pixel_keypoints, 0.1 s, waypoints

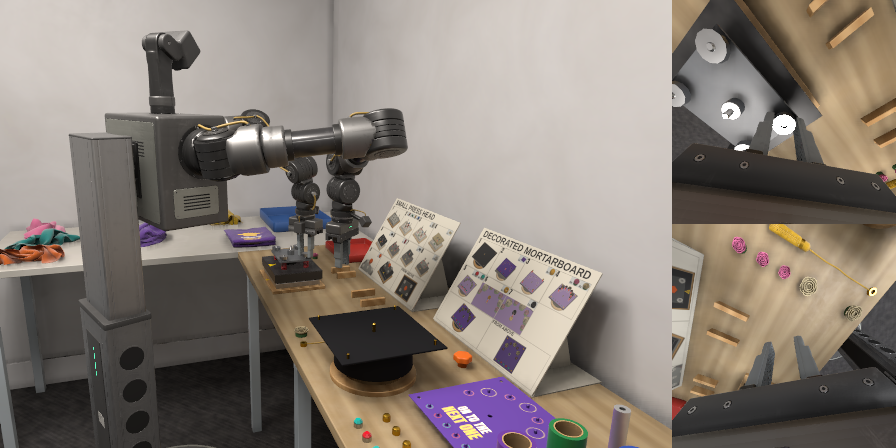R 17 108 1464, -1 97 23, -51 20 -84, 29. L -102 97 1727, -1 97 23, 83 14 -53, 28. Base. Camera 611, 1 -97 -23

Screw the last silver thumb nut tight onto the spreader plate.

R506494500509552500501558500 L469490500471543497468539503 B500500500
